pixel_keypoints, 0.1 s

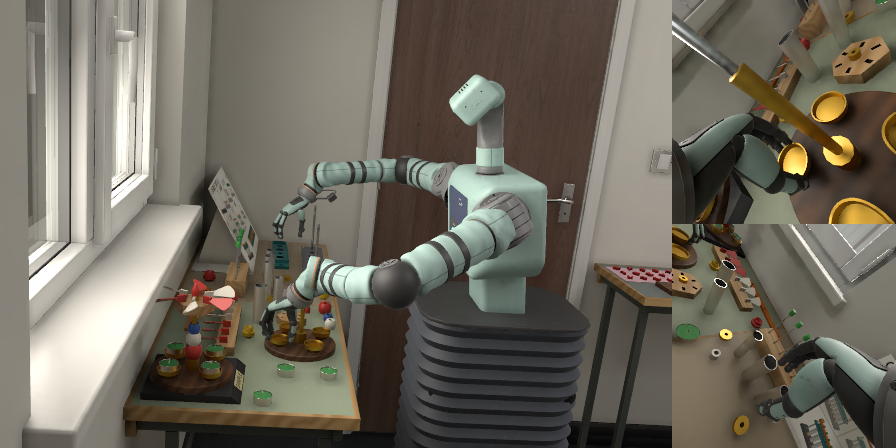R -136 30 2082, -9 97 24, -88 4 -48, 51, tips 13 8 105, 20 71 106, 6 71 105. L -136 264 1649, -10 97 23, 90 18 -40, 38, tips 13 -9 105, 20 -60 106, 5 -60 106. Base. Camera 689, 9 -97 -23

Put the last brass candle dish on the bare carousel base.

R456455500465513501442514499t500500500i500500500m500500500 L446593500451669502434661498t500489499i500506499m500505499 B500500500
